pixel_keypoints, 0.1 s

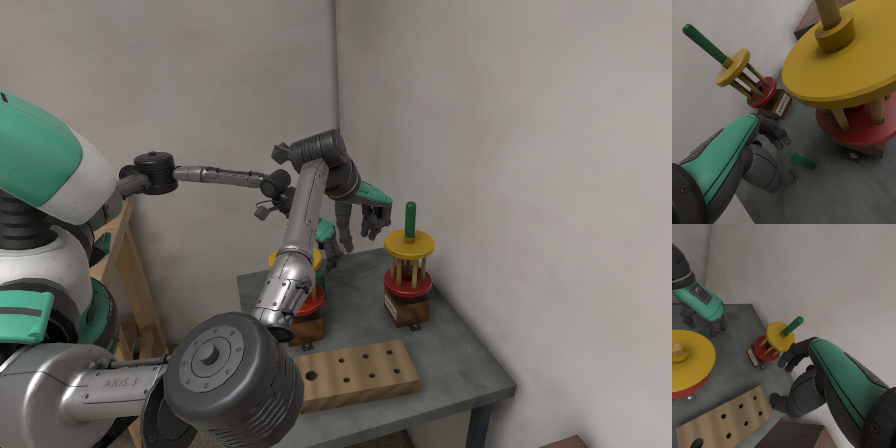R 42 26 760, 5 87 48, 65 -39 65, 40, tips 15 19 124, 24 74 125, 7 75 125, -10 40 66, -21 39 60. L -42 98 1034, 4 88 48, -92 -15 35, 36, tips 15 -21 124, 23 -72 126, 6 -72 125, -10 -40 66, -22 -39 60. Base. Camera 687, -4 -88 -48

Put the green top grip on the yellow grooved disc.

R527427490519530492538512488t500500500i500501500m500501500l501500500 L479494500471554501494561499t500500500i500500500m500499500r500500500l500500500 B500500500
